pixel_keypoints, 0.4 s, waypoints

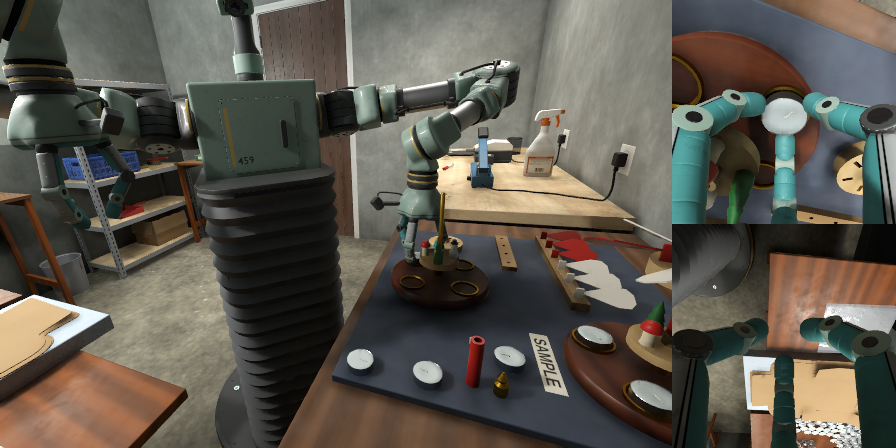R -336 -15 411, 6 94 35, -72 28 -63, 31, tips 0 -23 146, 20 12 147, -20 12 146. L 177 65 658, 2 94 34, -45 -29 84, 34, tips 0 26 146, 22 -12 146, -21 -11 146. Base. Camera 352, -6 -94 -35

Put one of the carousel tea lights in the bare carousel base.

R221345499275476496234490504t500500500i500500500m500500500 L583464500570535506590551494t500505500i505497500m496498500 B500500500
